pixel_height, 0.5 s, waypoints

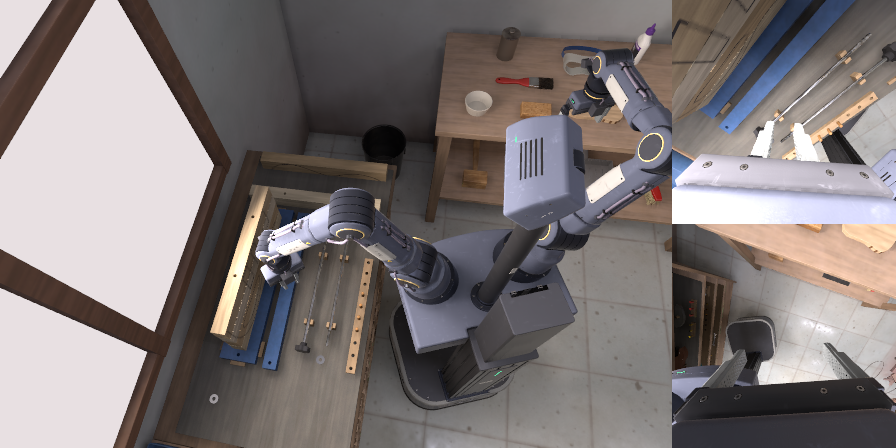R 601 1117 861, 0 100 0, 98 0 20, 110. L -256 1287 463, 5 100 -8, 87 0 49, 28. Base. Camera 1517, -8 89 45, 100 9 0

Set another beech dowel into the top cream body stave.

R578121400500500500500 L333310142493434493500 B500500500
